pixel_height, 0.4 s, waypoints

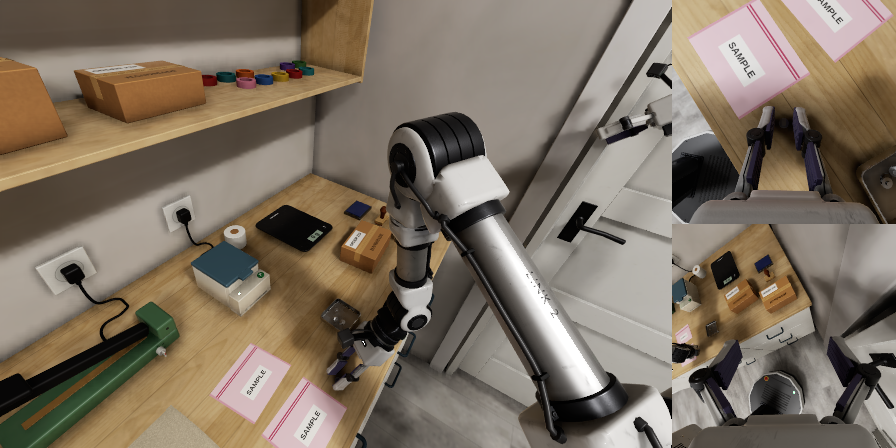R 642 207 678, -54 73 41, 78 26 57, 96. L 65 638 308, -54 81 -23, -39 0 92, 22. Camera 659, 6 61 79, 100 -9 0

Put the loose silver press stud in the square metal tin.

R601137451 L337375020500500500485
